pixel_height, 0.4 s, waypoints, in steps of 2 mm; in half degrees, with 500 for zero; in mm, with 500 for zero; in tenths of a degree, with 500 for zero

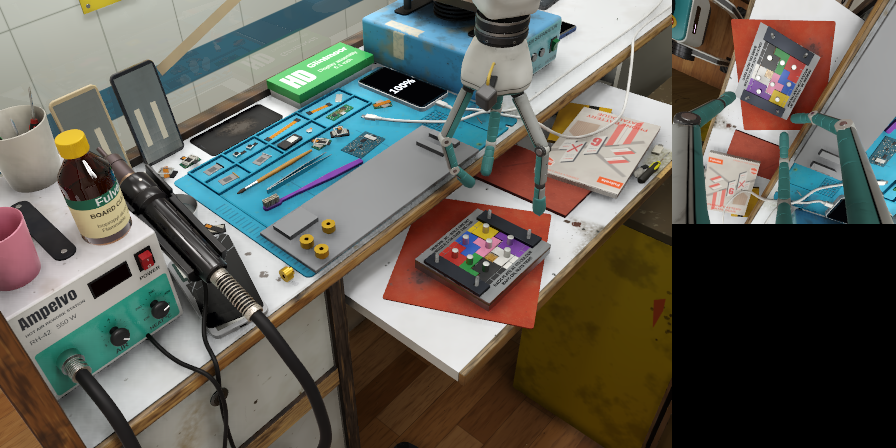R 158 536 700, -2 100 2, -65 -3 76, 71, tips 0 -88 200, 16 9 199, -16 10 199. Base. Camera 1339, -5 65 76, 100 8 0

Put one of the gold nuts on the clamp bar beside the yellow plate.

R412180418499558499489t500519499i501500500m499500500 B500500500
